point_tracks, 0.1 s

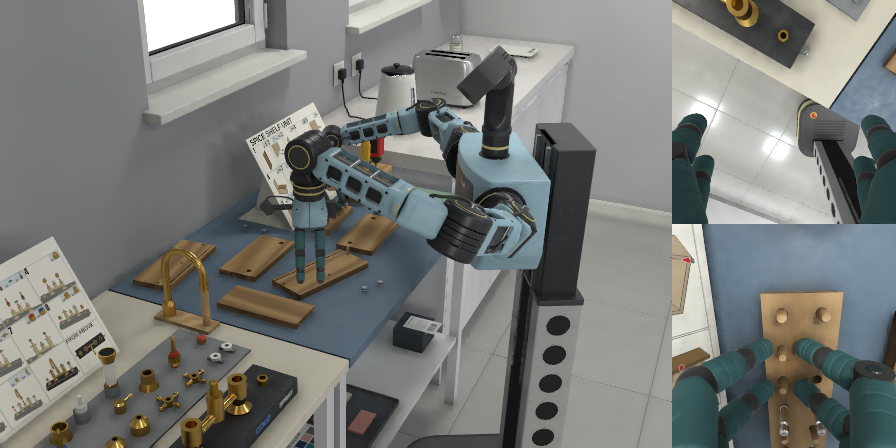R -11 -54 2460, 0 90 43, 91 18 -38, 16, tips 19 -16 131, 19 16 131, -19 15 131, -19 -16 131. L -49 69 1534, 0 90 43, -4 -43 90, 112, tips 19 66 131, 19 -66 131, -19 -66 131, -19 66 131. Base. Camera 1869, 0 -90 -43
0: (331.1, 169.1, 2.409)
1: (326.1, 204.4, 2.467)
2: (336.5, 206.4, 2.453)
3: (0.019, -0.016, 0.131)
4: (0.019, 0.016, 0.131)
5: (-0.019, 0.015, 0.131)
6: (-0.019, -0.016, 0.131)
10: (308.3, 201.6, 1.483)
11: (309.2, 243.2, 1.594)
12: (309.6, 275.4, 1.475)
13: (0.019, 0.066, 0.131)
14: (0.019, -0.066, 0.131)
15: (-0.019, -0.066, 0.131)
16: (-0.019, 0.066, 0.131)
base: (0.000, 0.000, 0.000)

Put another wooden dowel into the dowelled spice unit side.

0: (331.1, 169.1, 2.409)
1: (327.4, 204.7, 2.465)
2: (335.2, 206.1, 2.455)
3: (0.019, -0.012, 0.131)
4: (0.019, 0.011, 0.131)
5: (-0.019, 0.011, 0.131)
6: (-0.019, -0.011, 0.131)
10: (308.4, 201.6, 1.483)
11: (309.2, 243.1, 1.594)
12: (309.7, 275.5, 1.475)
